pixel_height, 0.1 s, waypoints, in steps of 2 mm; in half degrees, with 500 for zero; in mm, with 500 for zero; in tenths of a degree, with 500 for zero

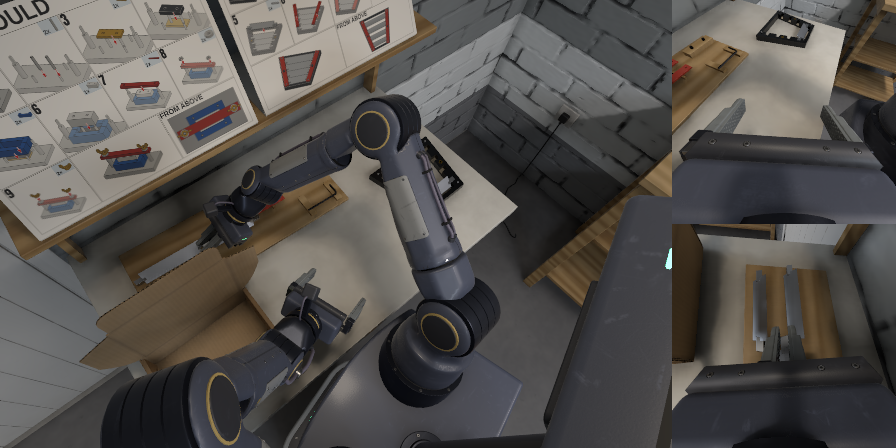R -270 868 415, -66 69 -30, -58 -22 79, 11. L 32 806 290, 45 54 71, 85 -1 -53, 110. Base. Camera 1755, 4 88 48, 100 -4 0

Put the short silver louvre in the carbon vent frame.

R217240443497500498489 L334288474501499500500 B500500500
